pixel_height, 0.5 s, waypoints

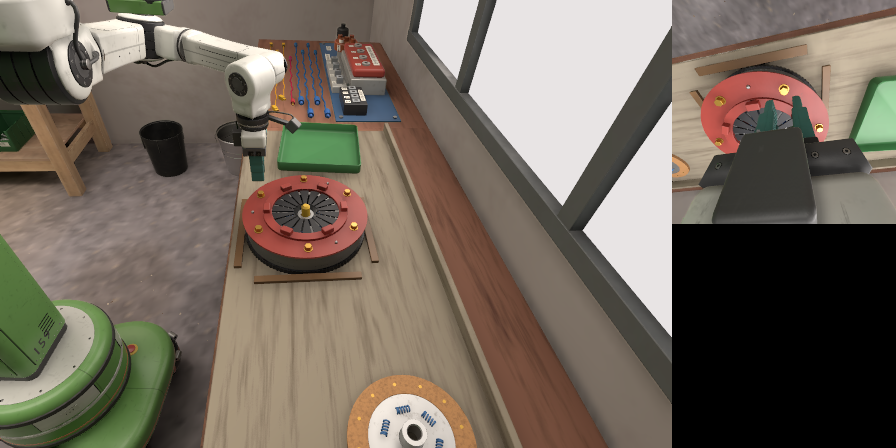R -154 530 745, 0 100 0, -10 0 99, 24. Base. Camera 696, 4 68 73, 100 -6 0

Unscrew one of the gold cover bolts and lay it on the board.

R259189113500500500500 B500500500
